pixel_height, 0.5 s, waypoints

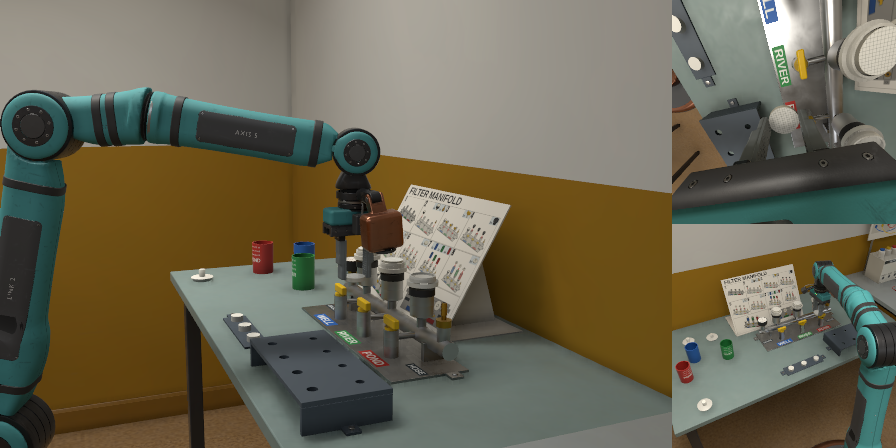R 34 291 1230, 0 100 0, 93 0 36, 39. Camera 439, 0 16 99, 100 0 0

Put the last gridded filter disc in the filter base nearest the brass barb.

R414254184500500500495
